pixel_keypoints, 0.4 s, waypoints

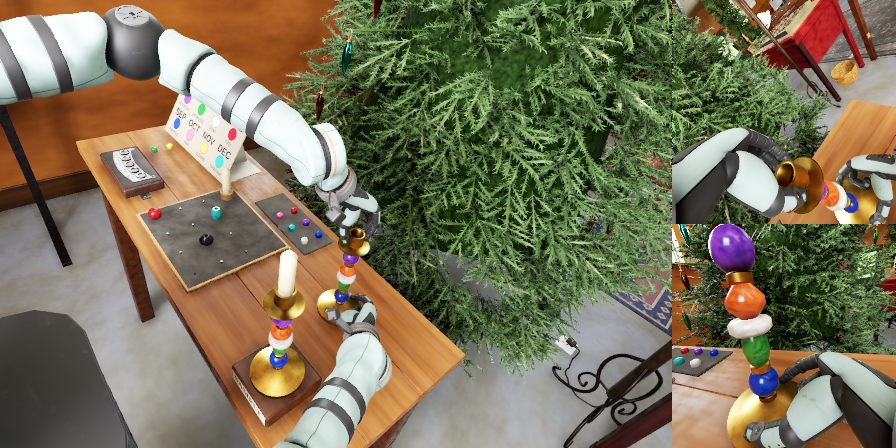R 14 176 807, -58 -1 81, 77 -34 54, 38, tips 21 6 104, 19 75 106, 5 37 56. L 33 22 688, -16 75 64, -86 21 -46, 25, tips 14 -23 104, 20 -62 105, 5 -60 105. Base. Camera 662, 15 -75 -64

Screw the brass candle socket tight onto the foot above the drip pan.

R542645511496635513512622504t491506500i494493500m500500500 L534435505512512523527521487t499490497i500504499m500505498 B500500500
